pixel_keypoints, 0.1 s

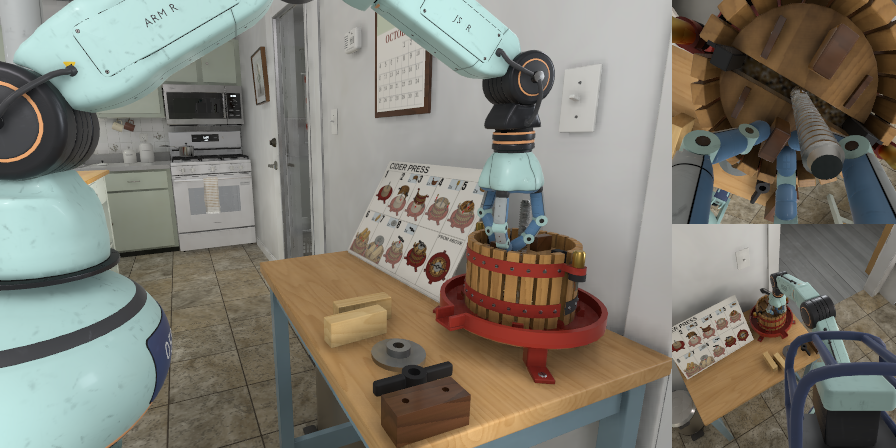R 278 32 644, 6 96 27, 36 23 -90, 15, tips 0 -23 146, 9 8 143, -9 8 143. Base. Camera 351, -2 -97 -22

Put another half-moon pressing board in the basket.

R674417500663523496677530503t500501500i501500500m499500500 B500500500
